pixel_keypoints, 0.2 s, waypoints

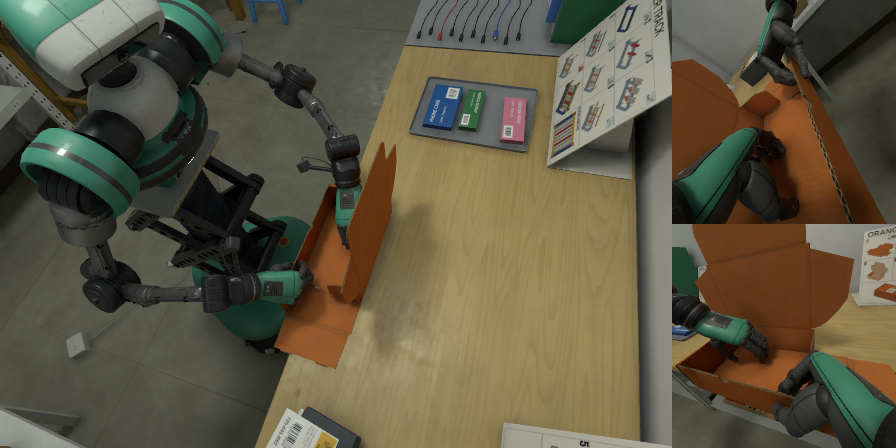R -79 99 942, 32 -23 92, 94 19 -28, 0, tips 14 30 123, 20 43 122, 5 46 122, -13 48 122, -27 50 110. L 45 20 1005, 29 51 81, 11 -86 50, 63, tips 10 -9 124, 19 -88 125, 4 -86 125, -12 -87 122, -28 -89 109. Base. Camera 889, -15 -50 -85

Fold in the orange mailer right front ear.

R444590499463561499471563499t504523492i499490496m500495499r500499500l500499500 L505476517518495514517533519t505501501i502502500m500500500r500500500l500501500 B500500500
